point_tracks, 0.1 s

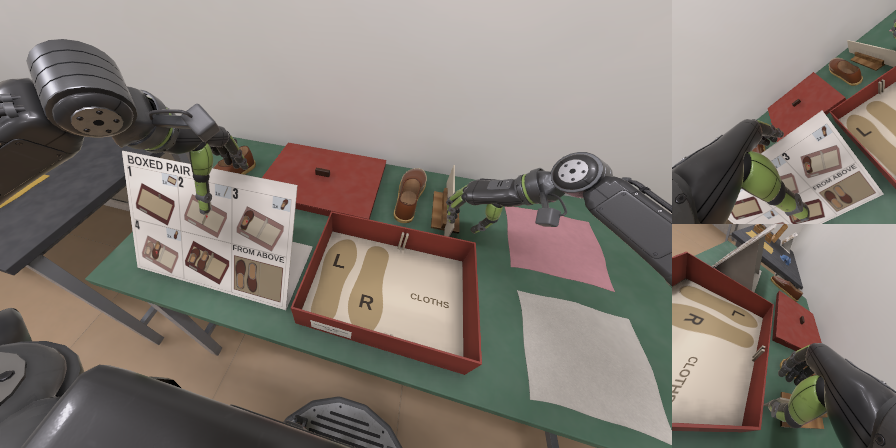R 297 -3 622, -6 61 79, -82 -49 31, 36, tips 15 21 124, 21 72 125, 4 72 125, -12 73 122, -28 75 109. L -193 -70 464, 0 65 76, -27 73 -63, 96, tips 15 12 123, 21 -106 124, 4 -106 125, -13 -107 122, -28 -104 102. Base. Head 15 49. Camera 618, 0 -65 -76
0: (490.4, 184.3, 0.527)
1: (475.2, 227.6, 0.614)
2: (451.9, 215.9, 0.631)
3: (0.015, 0.021, 0.124)
4: (0.021, 0.072, 0.125)
5: (0.004, 0.072, 0.125)
6: (-0.012, 0.073, 0.122)
7: (-0.028, 0.075, 0.109)
10: (196.0, 116.0, 0.373)
11: (203.9, 205.4, 0.428)
12: (239.7, 162.5, 0.501)
13: (0.015, 0.012, 0.123)
14: (0.021, -0.106, 0.124)
15: (0.004, -0.106, 0.125)
16: (-0.013, -0.107, 0.122)
17: (-0.028, -0.104, 0.102)
base: (0.000, 0.000, 0.000)
head: (0.266, 0.864)

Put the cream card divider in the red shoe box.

0: (490.5, 184.3, 0.527)
1: (475.3, 227.6, 0.614)
2: (451.9, 215.8, 0.631)
7: (-0.027, 0.075, 0.109)
10: (196.6, 115.8, 0.374)
11: (204.3, 205.3, 0.428)
12: (240.1, 162.4, 0.501)
base: (0.020, -0.059, 0.089)
